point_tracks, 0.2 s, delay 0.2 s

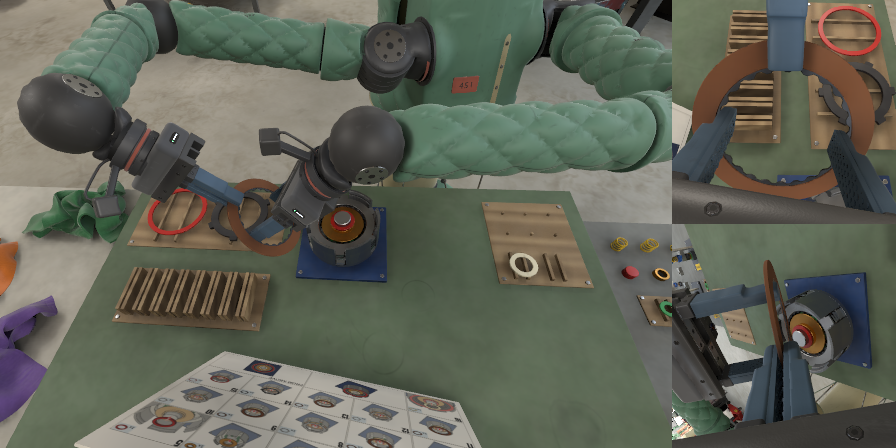R -154 -38 490, 74 43 52, -67 37 64, 3. L -105 -15 516, -67 36 65, 24 -72 65, 73. Camera 629, -5 -57 -82
0: (147.9, 154.5, 0.427)
1: (234.9, 194.4, 0.482)
2: (227.8, 200.8, 0.497)
10: (316.8, 179.1, 0.439)
11: (278.5, 193.7, 0.546)
12: (256.6, 235.4, 0.486)

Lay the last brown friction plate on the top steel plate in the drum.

0: (148.2, 154.7, 0.427)
1: (239.0, 191.0, 0.475)
2: (224.7, 204.1, 0.504)
10: (316.8, 179.1, 0.439)
11: (278.7, 193.3, 0.547)
12: (256.3, 235.9, 0.485)
